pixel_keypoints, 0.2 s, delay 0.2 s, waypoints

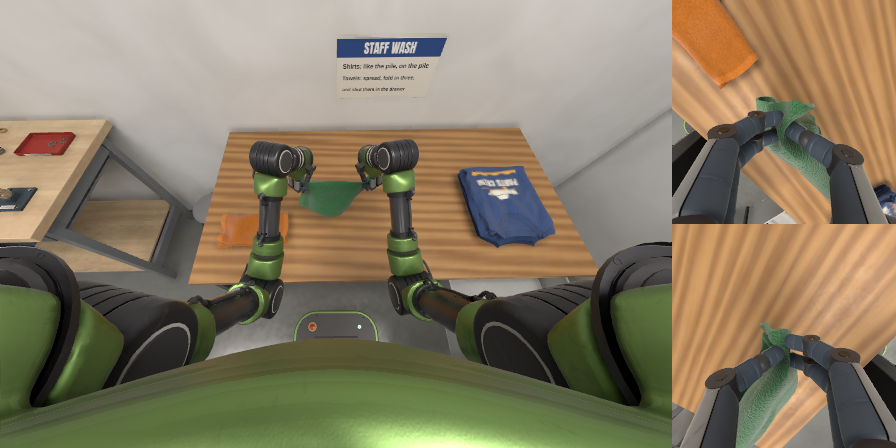R 100 -143 752, 0 31 95, 58 77 -25, 0, tips 0 -8 142, 12 9 145, -12 9 145. L -102 -134 735, 0 29 96, 60 -77 24, 2, tips 0 9 142, 12 -9 144, -12 -10 145. Base. Head 0 63. Camera 1663, 0 -45 -89

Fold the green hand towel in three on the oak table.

R537415419529442432533450432t500516492i500487494m500486494 L461422431467449442465453445t500482491i500513494m500514494 B500500500 E498501
